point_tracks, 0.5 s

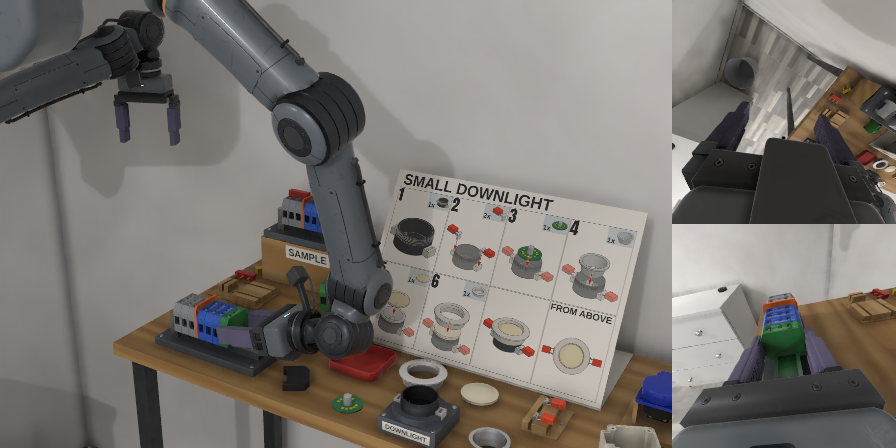R -160 167 1379, -83 2 56, 53 -30 79, 55. L -367 -172 1672, 0 93 36, 98 7 -19, 94. Base. Camera 707, 0 -93 -36
0: (295.9, 329.7, 1.311)
1: (222.1, 335.3, 1.349)
2: (250.9, 316.8, 1.408)
10: (143.7, 75.1, 1.629)
11: (176.0, 137.3, 1.662)
12: (121.8, 134.3, 1.683)
base: (0.000, 0.000, 0.000)

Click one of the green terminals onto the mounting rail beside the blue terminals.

0: (296.0, 328.7, 1.311)
1: (219.1, 336.1, 1.342)
2: (253.7, 314.0, 1.414)
10: (143.9, 75.2, 1.629)
11: (176.2, 137.3, 1.662)
12: (122.0, 134.3, 1.683)
